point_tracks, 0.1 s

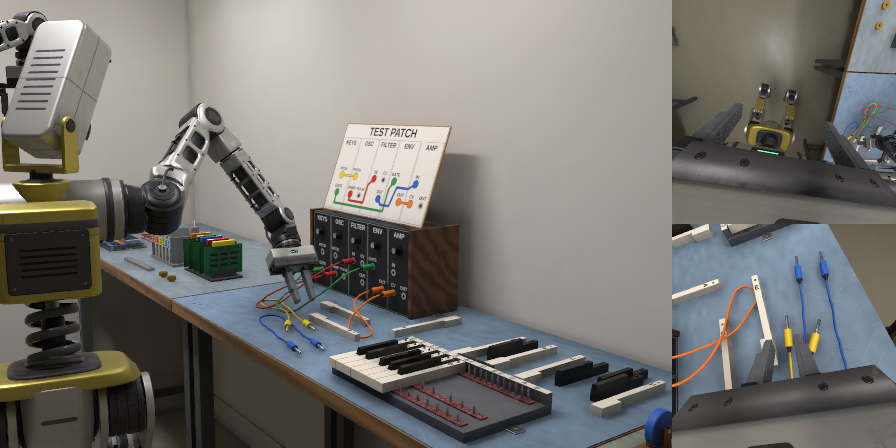R -73 166 1697, 31 84 -44, -88 8 -47, 28. L -675 -231 1666, 0 99 16, 92 -6 39, 110. Base. Camera 495, 0 -99 -16
0: (288.3, 250.6, 1.749)
1: (312.3, 294.3, 1.708)
2: (293.7, 296.8, 1.685)
10: (31.9, 66.0, 1.648)
11: (66.0, 120.1, 1.692)
12: (3.8, 120.6, 1.641)
base: (0.000, 0.000, 0.000)

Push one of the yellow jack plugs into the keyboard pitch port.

0: (289.6, 252.9, 1.747)
1: (311.5, 297.1, 1.702)
2: (296.3, 299.1, 1.685)
10: (32.0, 66.0, 1.648)
11: (66.0, 120.2, 1.692)
12: (3.9, 120.6, 1.641)
